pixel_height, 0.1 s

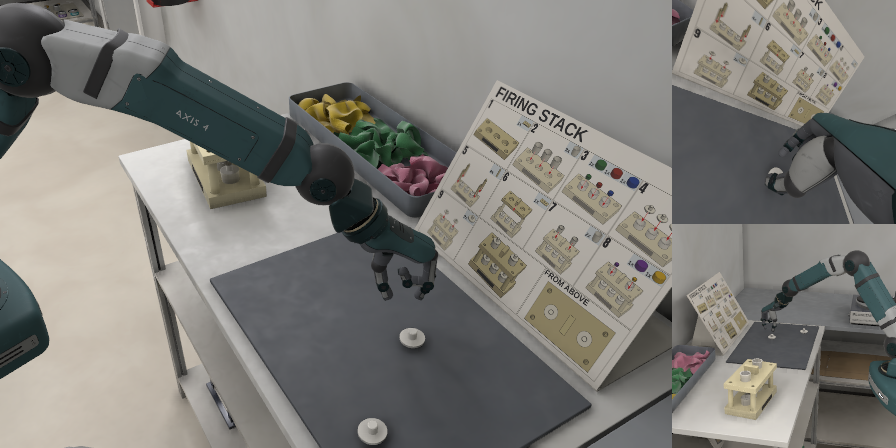R 97 612 679, 0 100 0, 100 0 0, 17, tips 15 24 125, 16 70 126, 6 43 74. Base. Camera 688, 0 59 81, 100 0 0

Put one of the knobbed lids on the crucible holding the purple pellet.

R412314057500504500500t500500500i500500500m500500500 B500500500
